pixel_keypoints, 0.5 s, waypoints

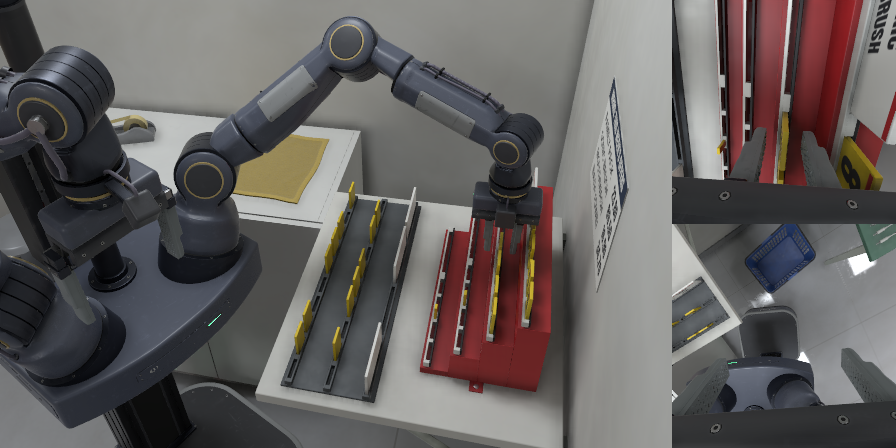R -222 58 713, 5 75 66, -63 54 -56, 110. L 295 36 1177, 6 75 66, 97 12 -22, 34. Base. Camera 978, -6 -75 -66

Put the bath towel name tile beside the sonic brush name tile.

R264449500341528500245632500 L669424484 B500500500
